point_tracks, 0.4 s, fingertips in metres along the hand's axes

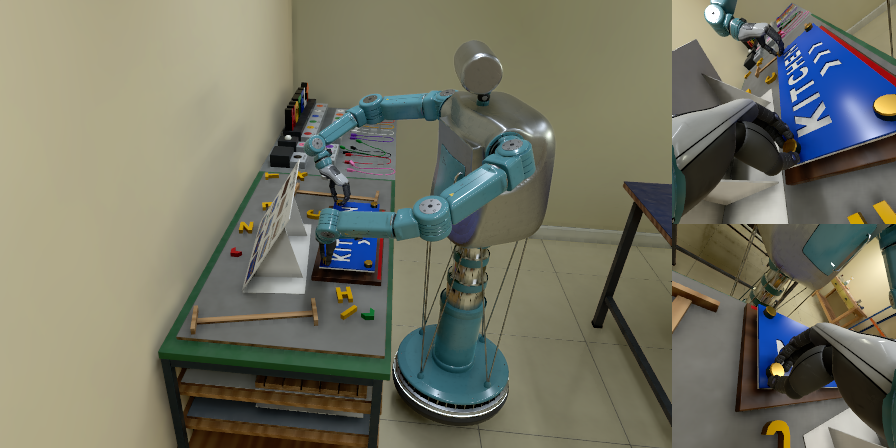R 12 -89 1985, 0 87 49, 78 31 -55, 18, tips 17 31 124, 23 65 125, 7 63 125. L -29 108 1649, -3 85 53, 20 53 -83, 18, tips 16 -31 124, 24 -65 125, 6 -63 125. Base. Camera 1820, 2 -86 -50
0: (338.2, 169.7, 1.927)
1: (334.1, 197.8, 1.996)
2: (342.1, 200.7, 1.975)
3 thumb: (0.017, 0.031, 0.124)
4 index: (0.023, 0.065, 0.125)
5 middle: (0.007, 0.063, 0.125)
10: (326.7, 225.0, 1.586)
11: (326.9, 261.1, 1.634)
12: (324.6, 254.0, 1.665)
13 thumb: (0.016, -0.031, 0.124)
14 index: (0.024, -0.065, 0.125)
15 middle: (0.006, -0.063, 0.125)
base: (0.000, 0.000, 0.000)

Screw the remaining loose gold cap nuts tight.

0: (339.1, 169.9, 1.925)
1: (335.5, 198.3, 1.992)
2: (341.1, 200.2, 1.979)
3 thumb: (0.017, 0.032, 0.124)
10: (327.2, 223.7, 1.590)
11: (327.5, 259.1, 1.640)
12: (325.6, 254.6, 1.662)
13 thumb: (0.016, -0.032, 0.124)
